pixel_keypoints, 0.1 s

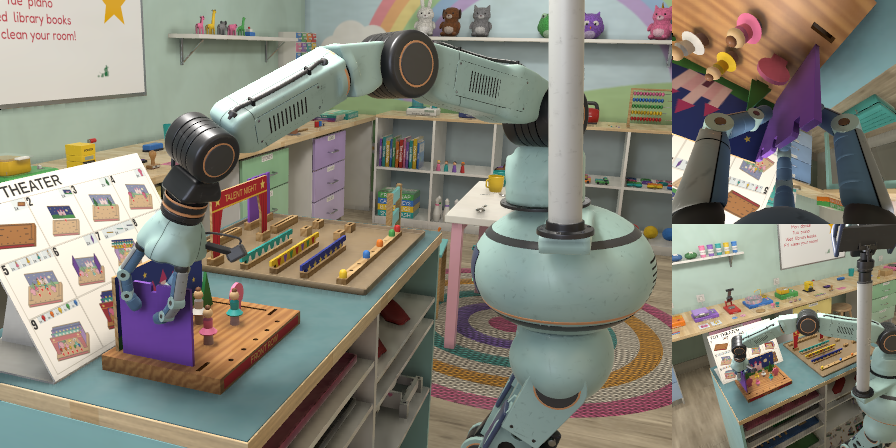R -262 116 995, -35 86 37, -36 24 -90, 30, tips 0 -24 146, 20 11 146, -20 12 147. Base. Camera 476, 2 -97 -25

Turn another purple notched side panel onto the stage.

R340482493329581495306600491t500500500i500500500m499501500 B500500500
